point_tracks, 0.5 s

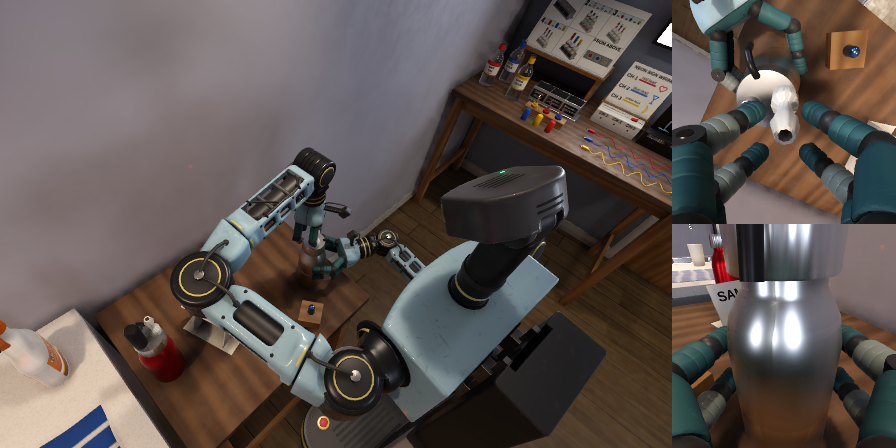R -65 101 1018, -95 21 -21, -30 -77 57, 66, tips 19 -41 131, 19 42 131, -19 42 131, -19 -42 131. L -67 26 904, -11 62 77, -21 75 -63, 25, tips 19 20 131, 19 -21 131, -19 -20 131, -19 20 131. Base. Camera 951, 11 -62 -77
0: (352.1, 249.4, 1.043)
1: (315.8, 272.2, 0.994)
2: (307.8, 246.8, 1.043)
3: (0.019, -0.041, 0.131)
4: (0.019, 0.042, 0.131)
5: (-0.019, 0.042, 0.131)
6: (-0.019, -0.042, 0.131)
10: (310.5, 201.2, 0.811)
11: (305.5, 240.5, 0.890)
12: (310.2, 226.8, 0.918)
13: (0.019, 0.020, 0.131)
14: (0.019, -0.021, 0.131)
15: (-0.019, -0.020, 0.131)
16: (-0.019, 0.020, 0.131)
base: (0.000, 0.000, 0.000)

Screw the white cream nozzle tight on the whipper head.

0: (352.0, 249.8, 1.045)
1: (315.1, 270.5, 1.000)
2: (308.4, 249.4, 1.041)
3: (0.018, -0.015, 0.126)
4: (0.020, 0.003, 0.121)
5: (-0.018, 0.003, 0.121)
6: (-0.018, -0.003, 0.122)
10: (313.4, 207.7, 0.801)
11: (317.4, 244.7, 0.887)
12: (303.2, 235.2, 0.900)
15: (-0.019, -0.019, 0.131)
